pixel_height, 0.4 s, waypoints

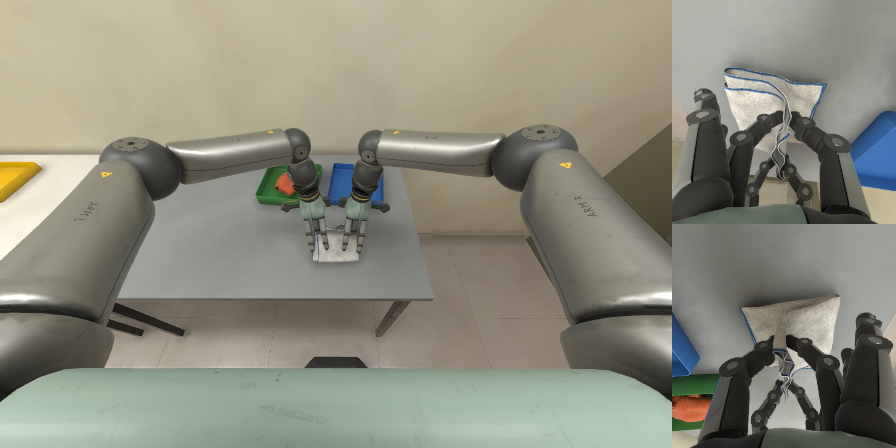R 49 615 440, -15 99 -7, 0 -7 -100, 0, tips 0 -10 146, 23 85 143, 0 6 148, -23 78 145. L -53 615 443, 15 99 -6, 0 6 100, 0, tips 0 12 146, 23 -83 144, 0 -6 149, -23 -77 145. Base. Head 0 53. Camera 693, 0 80 60, 100 0 0

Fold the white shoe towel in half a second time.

R349227056500500499501t500515492i500500500m500476487r500500500 L320224058499500502500t500484493i500495496m500525486r500500500
